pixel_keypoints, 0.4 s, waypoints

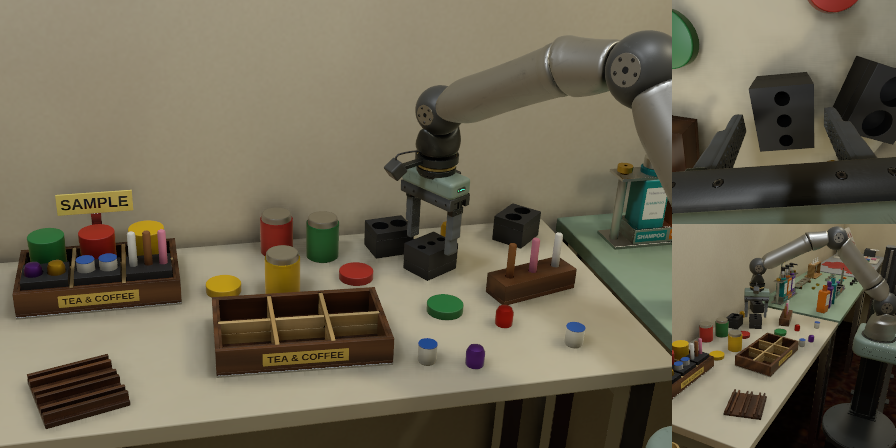R 159 23 1546, -1 90 44, -65 -34 68, 76. Camera 1573, 2 -90 -44

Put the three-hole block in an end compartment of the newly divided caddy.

R598428503615541503574511502
